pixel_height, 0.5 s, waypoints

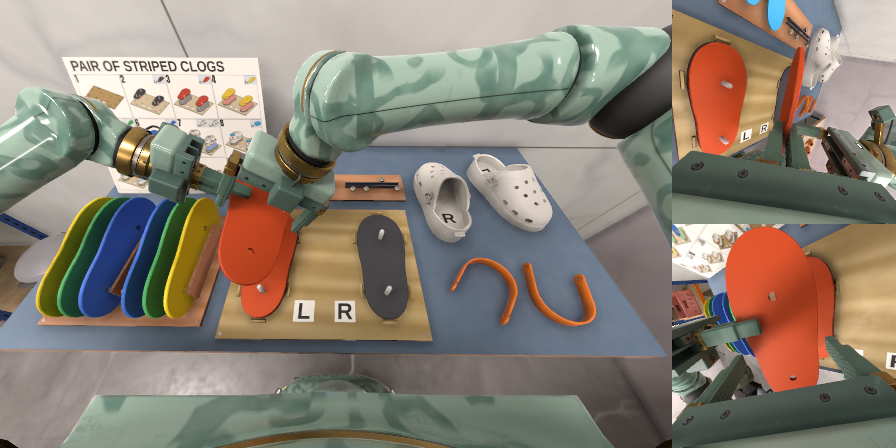R -115 278 217, -58 81 0, 81 58 -1, 110. L -159 281 258, 82 58 -1, 58 -82 0, 6. Base. Head 0 55. Camera 457, 0 82 57, 100 0 0

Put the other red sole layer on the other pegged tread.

R258217159500500502500 L241193176500500500501 B500500500
